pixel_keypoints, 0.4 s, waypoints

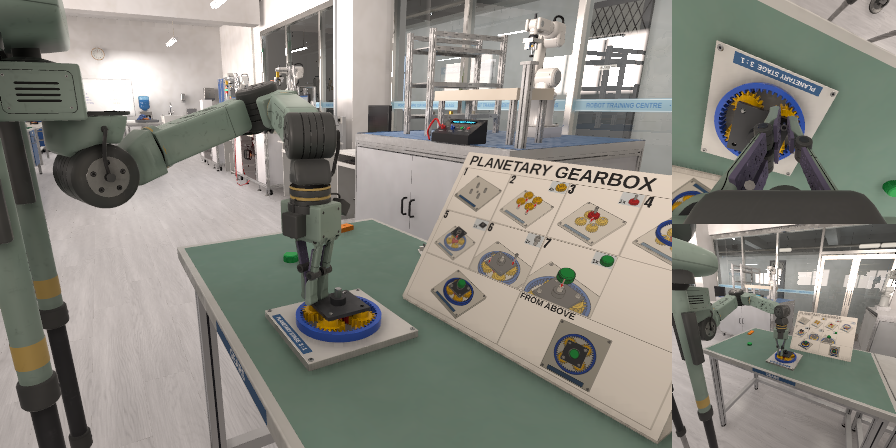R -39 107 693, 0 96 27, -76 -17 63, 8. Base. Camera 354, 0 -96 -27

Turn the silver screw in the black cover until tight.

R473489505475598504473591506 B500500500
